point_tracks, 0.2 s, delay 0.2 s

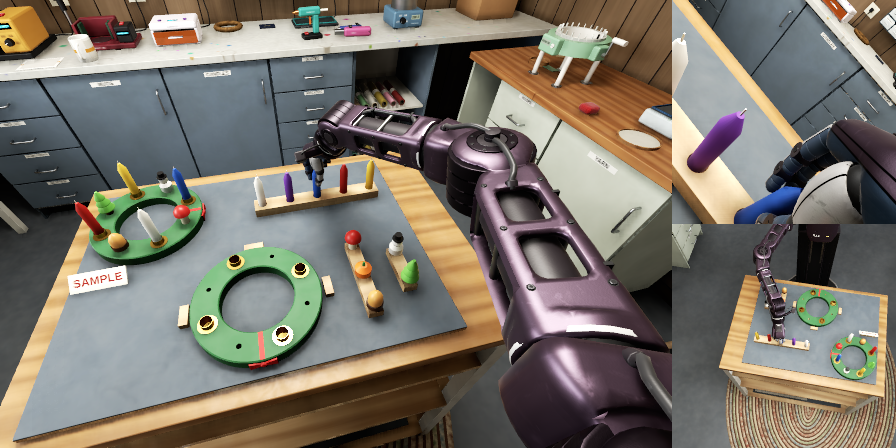R -47 -105 724, 0 69 72, -45 -64 62, 16, tips 13 25 104, 20 52 106, 5 53 106, -8 34 56, -18 33 50. Base. Head -20 46. Camera 1400, 0 -69 -72
0: (311.9, 129.4, 0.637)
1: (317.9, 181.4, 0.713)
2: (311.4, 172.8, 0.735)
3: (0.013, 0.025, 0.104)
4: (0.020, 0.052, 0.106)
5: (0.005, 0.053, 0.106)
6: (-0.008, 0.034, 0.056)
7: (-0.018, 0.033, 0.050)
base: (0.000, 0.000, 0.000)
head: (-0.341, 0.803)

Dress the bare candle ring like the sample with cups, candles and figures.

0: (311.9, 129.4, 0.637)
1: (316.4, 179.5, 0.718)
2: (312.8, 174.6, 0.730)
3: (0.013, 0.030, 0.104)
4: (0.020, 0.046, 0.105)
5: (0.005, 0.048, 0.105)
